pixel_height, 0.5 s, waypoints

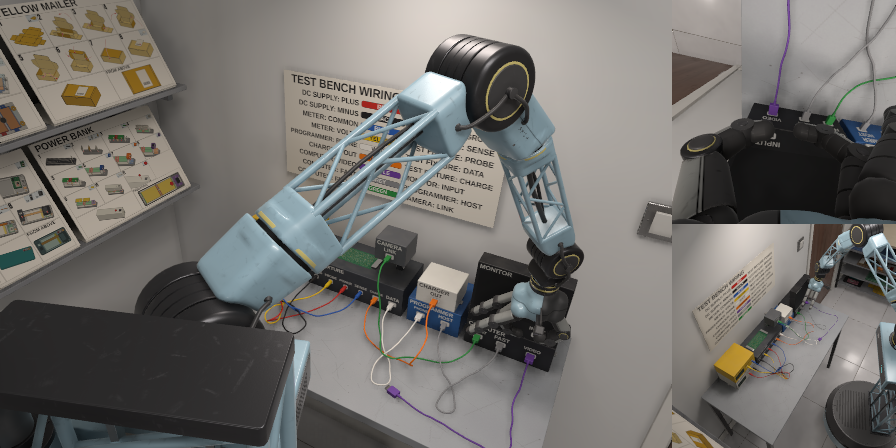R 462 844 898, 6 98 16, -93 0 36, 22, tips 0 -24 158, 30 125 156, 0 22 160, -30 125 157. Base. Camera 975, 1 52 86, 100 -2 0

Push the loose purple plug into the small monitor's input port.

R471342144490439504499t500499500i500501500m500500500r500501500 B500500500
